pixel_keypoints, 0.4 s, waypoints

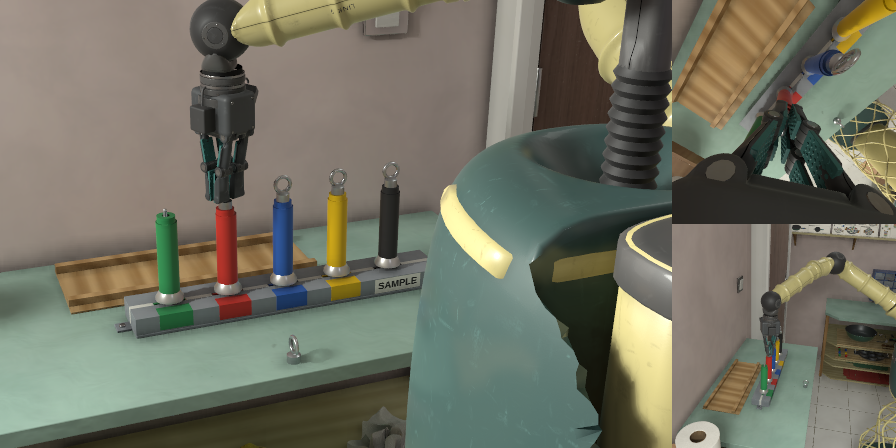R -162 -54 1453, -2 92 38, 74 27 -62, 5. Base. Camera 709, 2 -92 -38

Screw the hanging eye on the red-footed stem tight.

R387324500388440501390446499 B500500500
